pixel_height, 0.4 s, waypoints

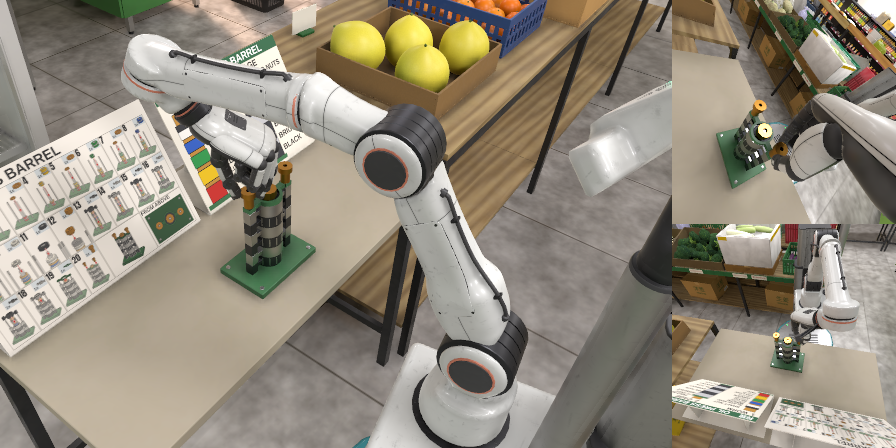R -121 722 880, 0 100 0, 100 0 6, 10, tips 21 44 176, 23 87 178, 9 64 89, -14 60 80, -31 59 72. Base. Camera 959, 4 67 74, 100 -6 0

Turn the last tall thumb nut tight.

R248189238500502500501t500499500i500501500m500500500r500500500l501500500 B500500500
